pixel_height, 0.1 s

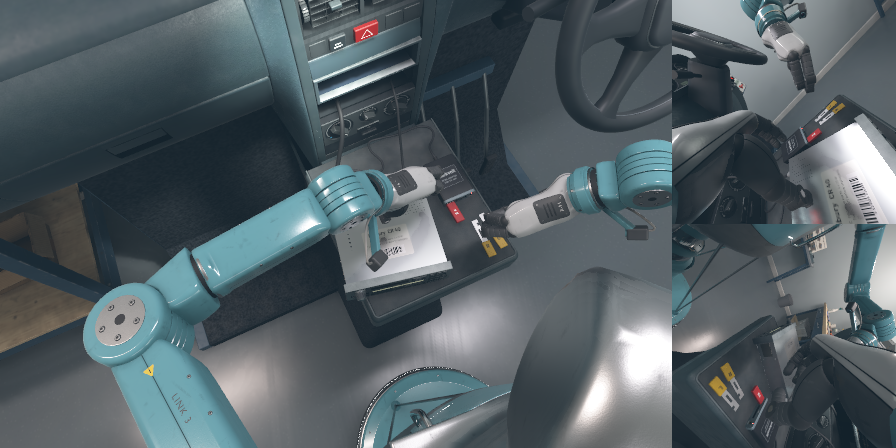R 222 700 290, -23 88 41, -90 -3 -43, 13, tips 17 27 107, 18 66 108, 6 44 74. L 74 690 314, 4 98 18, -85 13 -51, 79, tips 15 0 124, 21 -93 126, 4 -94 126. Base. Camera 804, -7 93 37, 100 7 0

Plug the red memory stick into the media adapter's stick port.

R499215104500500500501t500500500i500500500m500500500 L392227117498495491499t500500500i500499500m500500500 B500500500
